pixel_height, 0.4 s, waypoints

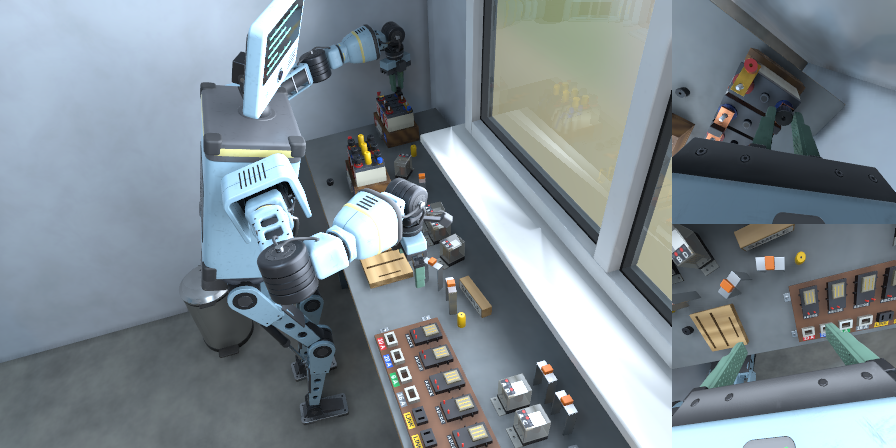R 40 909 871, 0 100 1, 23 1 -97, 110. L 91 947 1856, 0 100 0, 83 0 56, 24. Base. Camera 1113, -10 65 75, 99 15 0

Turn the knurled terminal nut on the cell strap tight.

R410264205499500500500 L397086166500605500477 B500500500
